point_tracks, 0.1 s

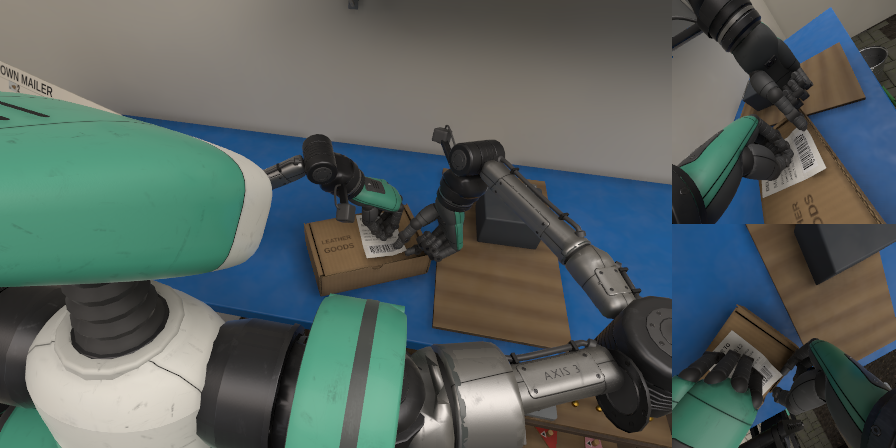R 127 42 797, -74 56 37, 63 40 67, 9, tips 15 31 124, 15 67 124, 6 44 71, -10 40 65, -22 40 58. L 85 18 838, 3 66 75, -98 18 -12, 0, tips 14 -46 122, 21 -51 124, 3 -48 124, -13 -51 122, -28 -53 109. Base. Camera 1513, 0 -67 -74
0: (459.8, 208.1, 0.753)
1: (400.0, 242.8, 0.787)
2: (408.3, 248.6, 0.807)
3: (0.015, 0.031, 0.124)
4: (0.015, 0.067, 0.124)
5: (0.006, 0.044, 0.071)
6: (-0.010, 0.040, 0.065)
7: (-0.022, 0.040, 0.058)
10: (382.5, 187.4, 0.748)
11: (374.4, 233.5, 0.837)
12: (384.5, 231.6, 0.839)
13: (0.014, -0.046, 0.122)
14: (0.021, -0.051, 0.124)
15: (0.003, -0.048, 0.124)
16: (-0.013, -0.051, 0.122)
17: (-0.028, -0.053, 0.109)
base: (0.000, 0.000, 0.000)

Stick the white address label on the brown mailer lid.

0: (469.3, 212.0, 0.746)
1: (408.7, 247.0, 0.781)
2: (416.5, 252.4, 0.799)
4: (0.015, 0.064, 0.125)
5: (0.006, 0.044, 0.072)
7: (-0.022, 0.039, 0.059)
10: (381.5, 193.2, 0.763)
11: (372.2, 238.2, 0.851)
12: (382.0, 236.4, 0.854)
13: (0.017, -0.064, 0.114)
14: (0.020, -0.041, 0.120)
15: (0.004, -0.044, 0.122)
16: (-0.013, -0.052, 0.122)
17: (-0.028, -0.054, 0.109)
